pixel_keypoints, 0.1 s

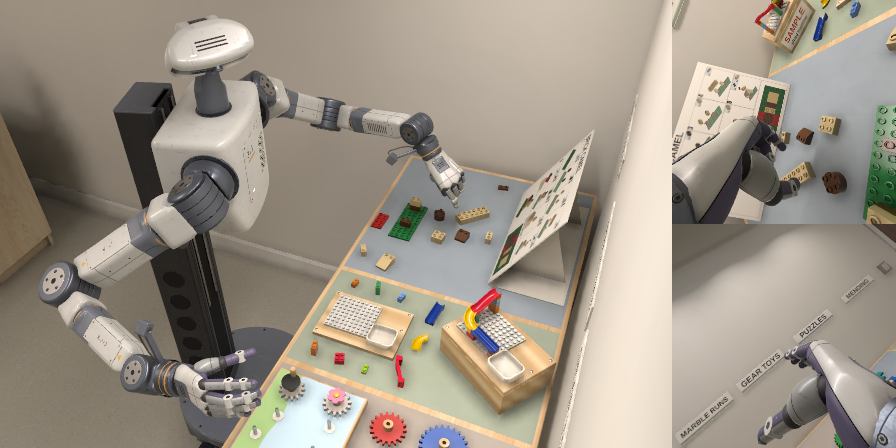R -145 247 1078, 97 -23 8, 15 28 -95, 96, tips 15 -12 123, 21 106 124, 4 106 125, -13 107 122, -28 104 102. L 319 -72 1786, 36 61 71, -42 -57 70, 27, tips 14 -18 124, 15 -76 125, 6 -43 74, -10 -40 66, -21 -39 59. Base. Camera 1206, -4 -76 -64

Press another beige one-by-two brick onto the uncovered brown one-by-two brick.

R345742500 L609421496616457496624474491t500500500m500500500r500500500l500500500 B500500500
